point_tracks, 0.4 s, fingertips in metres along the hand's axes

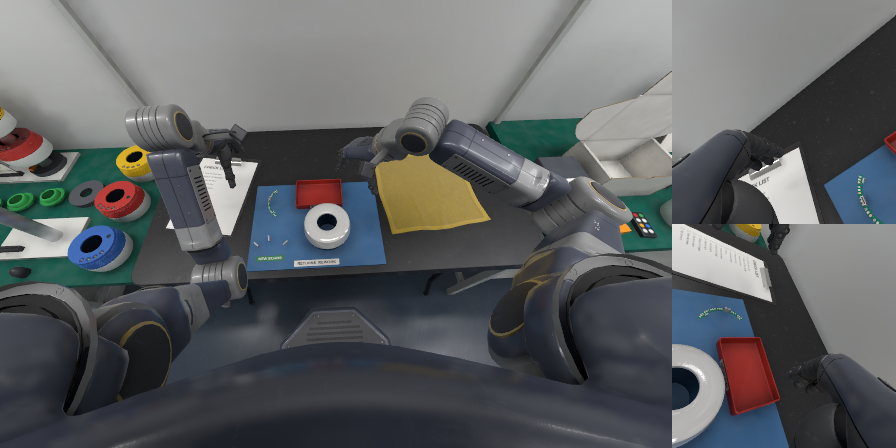R 53 -118 580, 3 46 89, -73 -59 34, 96, tips 15 -12 123, 21 106 124, 4 106 125, -13 107 122, -28 104 102. L -264 -153 589, 0 47 88, 5 88 -47, 96, tips 15 12 123, 21 -106 124, 4 -106 125, -13 -107 122, -28 -104 102. Base. Head -3 62. Camera 1370, 0 -47 -88
0: (358.0, 140.8, 0.473)
1: (373.0, 189.5, 0.560)
2: (338.9, 165.9, 0.599)
3 thumb: (0.015, -0.012, 0.123)
4 index: (0.021, 0.106, 0.124)
5 middle: (0.004, 0.106, 0.125)
6 ring: (-0.013, 0.107, 0.122)
7 little: (-0.028, 0.104, 0.102)
10: (212.8, 125.8, 0.484)
11: (231.0, 182.2, 0.562)
12: (238.1, 148.7, 0.617)
13 thumb: (0.015, 0.012, 0.123)
14 index: (0.021, -0.106, 0.124)
15 middle: (0.004, -0.106, 0.125)
16 ring: (-0.013, -0.107, 0.122)
17 little: (-0.028, -0.104, 0.102)
base: (0.000, 0.000, 0.000)
head: (-0.049, 1.080)

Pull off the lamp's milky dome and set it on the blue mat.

0: (337.3, 166.5, 0.488)
1: (356.6, 206.7, 0.581)
2: (317.4, 190.3, 0.606)
10: (212.8, 125.9, 0.484)
11: (231.0, 182.3, 0.562)
12: (238.1, 148.8, 0.617)
head: (-0.050, 1.078)
